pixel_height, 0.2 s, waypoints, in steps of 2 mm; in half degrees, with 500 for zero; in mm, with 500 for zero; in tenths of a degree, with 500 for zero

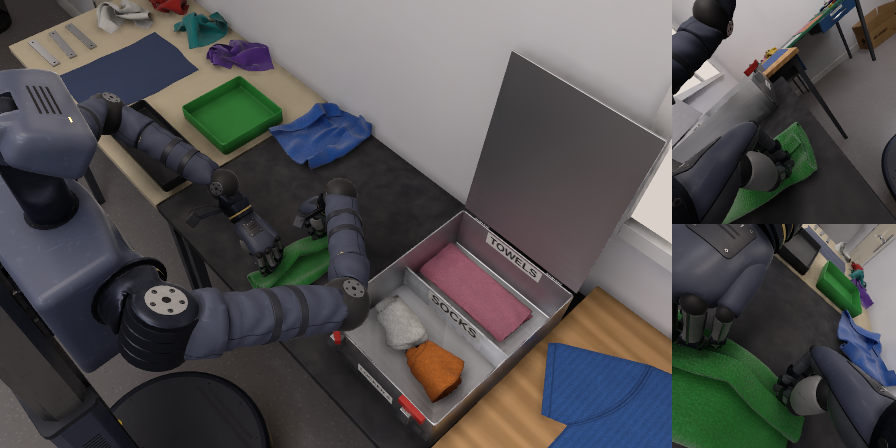R -63 1238 923, 9 99 -12, -62 15 77, 0, tips 14 45 123, 21 50 125, 4 48 125, -13 48 122, -28 49 109. L -185 1238 822, 16 97 -18, -63 24 74, 0, tips 14 -45 123, 20 -50 126, 5 -49 124, -13 -48 122, -27 -49 109. Base. Camera 2062, -1 79 61, 100 1 0

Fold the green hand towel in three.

R316235411t505525487i498482492m500493496r500500500l500500500 L263270410500500500500t505473486i499518491m500507496r500501500l500500500 B500500500
